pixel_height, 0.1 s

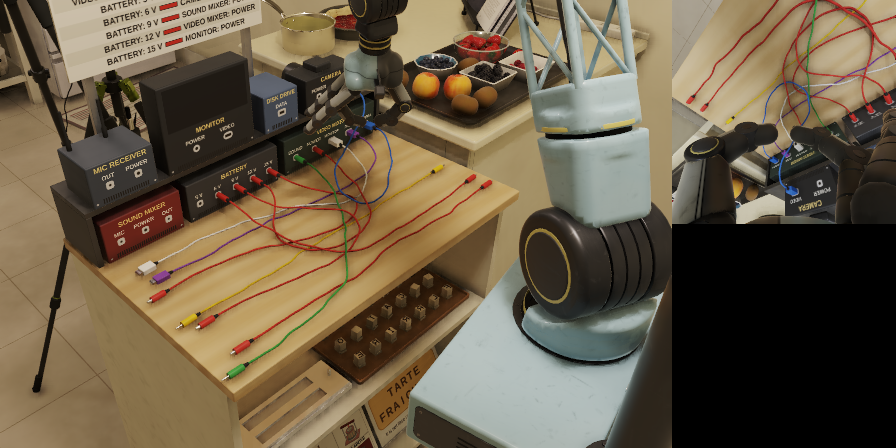R 67 628 1218, -1 99 16, -100 -1 -3, 14, tips 0 -20 158, 30 124 157, 0 18 160, -30 122 160. Camera 832, 0 59 81, 100 0 0

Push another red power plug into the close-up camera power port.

R392120203500520501501t500500500i500500500m500500500r500504496
